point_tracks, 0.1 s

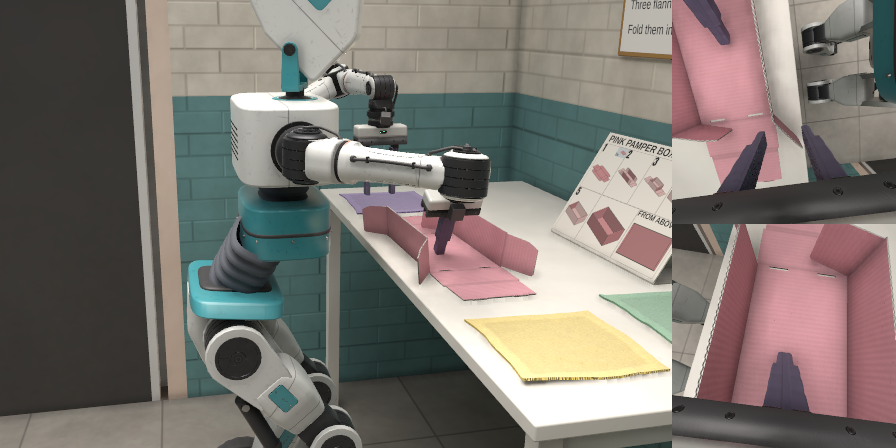R 249 58 1719, -11 76 65, 97 -5 22, 0. L 112 -89 1844, 0 96 27, -97 6 -23, 55. Base. Camera 536, 1 -96 -27
0: (449.0, 208.5, 1.641)
1: (434.6, 247.2, 1.716)
2: (442.5, 246.7, 1.721)
10: (379.2, 142.2, 1.812)
11: (364.4, 189.2, 1.836)
12: (392.3, 187.6, 1.853)
base: (0.000, 0.000, 0.000)

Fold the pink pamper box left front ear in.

0: (449.0, 208.6, 1.641)
1: (434.6, 247.3, 1.717)
2: (442.5, 246.8, 1.721)
10: (365.6, 145.9, 1.797)
11: (351.4, 193.0, 1.822)
12: (377.7, 191.7, 1.838)
